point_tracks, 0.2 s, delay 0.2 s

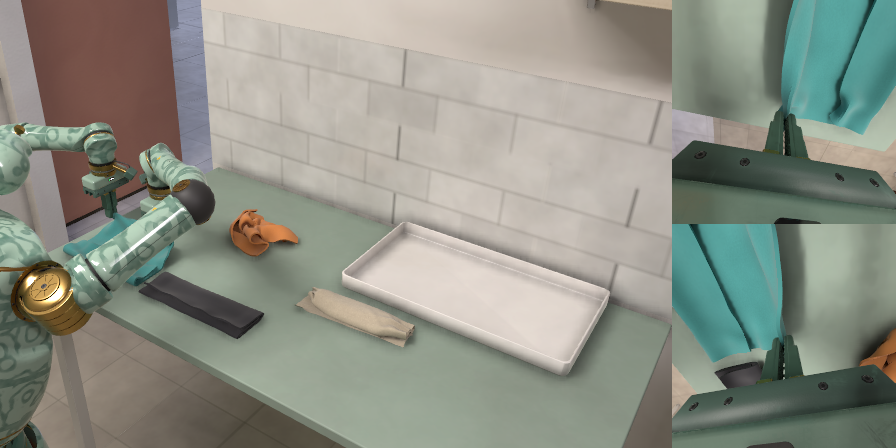R -424 32 1735, -2 85 52, 56 -42 71, 4. L -601 -32 1837, -2 85 52, -56 42 -71, 4. Base. Camera 972, 2 -87 -50
0: (162.0, 193.9, 1.673)
1: (163.8, 237.5, 1.727)
2: (170.7, 233.4, 1.744)
10: (103.2, 170.8, 1.774)
11: (106.5, 212.8, 1.828)
12: (113.8, 209.1, 1.845)
base: (0.000, 0.000, 0.000)

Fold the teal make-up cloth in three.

0: (148.5, 195.7, 1.636)
1: (152.3, 239.5, 1.693)
2: (159.6, 234.8, 1.710)
10: (88.5, 171.9, 1.736)
11: (94.4, 213.8, 1.795)
12: (101.7, 209.7, 1.811)
